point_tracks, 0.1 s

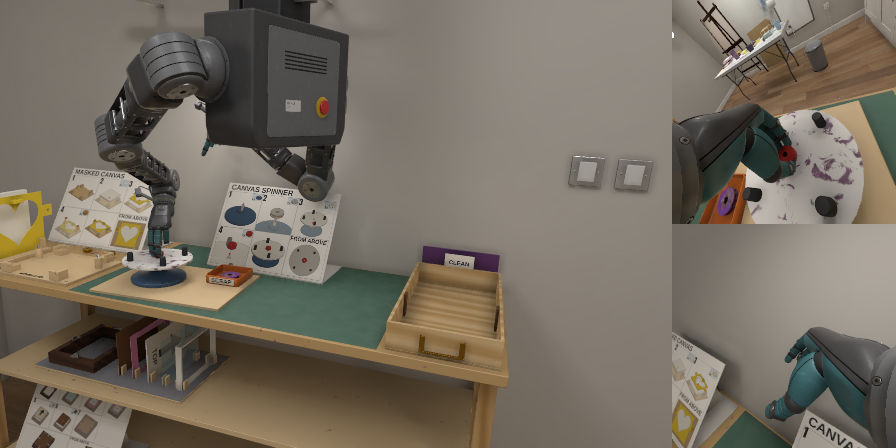R -434 -260 1631, -50 75 43, 7 -46 88, 49, tips 15 3 125, 14 90 125, 6 44 74, -10 40 66. L -535 80 1438, -4 97 24, -20 -24 95, 23, tips 15 -29 124, 24 -66 125, 6 -67 125, -11 -43 55. Base. Camera 533, 5 -97 -23
0: (221.3, 116.8, 1.579)
1: (204.3, 150.1, 1.601)
2: (210.5, 143.5, 1.661)
3: (0.015, 0.003, 0.125)
4: (0.014, 0.090, 0.125)
5: (0.006, 0.044, 0.074)
6: (-0.010, 0.040, 0.066)
10: (154.9, 210.7, 1.410)
11: (157.8, 247.7, 1.458)
12: (155.6, 251.9, 1.418)
13: (0.015, -0.029, 0.124)
14: (0.024, -0.066, 0.125)
15: (0.006, -0.067, 0.125)
16: (-0.011, -0.043, 0.055)
base: (0.000, 0.000, 0.000)

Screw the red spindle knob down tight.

0: (221.4, 116.9, 1.579)
1: (204.4, 150.1, 1.601)
2: (210.6, 143.6, 1.661)
4: (0.015, 0.091, 0.125)
10: (155.6, 211.1, 1.410)
11: (158.0, 248.9, 1.451)
12: (156.6, 251.5, 1.425)
13: (0.014, -0.042, 0.120)
14: (0.023, -0.061, 0.124)
15: (0.006, -0.061, 0.123)
